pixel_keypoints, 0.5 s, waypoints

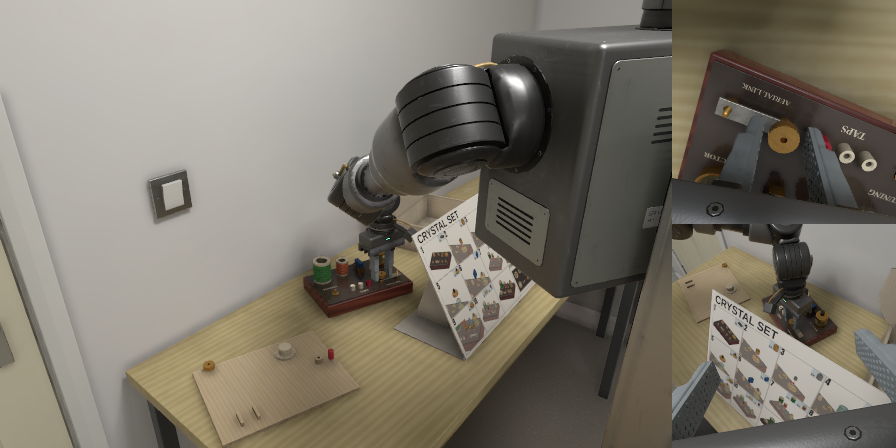R 412 -181 1099, -82 51 24, -8 -53 84, 110. L 115 124 1263, 3 91 41, -81 26 -52, 32. Base. Camera 709, -3 -91 -42

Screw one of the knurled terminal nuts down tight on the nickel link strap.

R736330500 L545508499543577497545565503
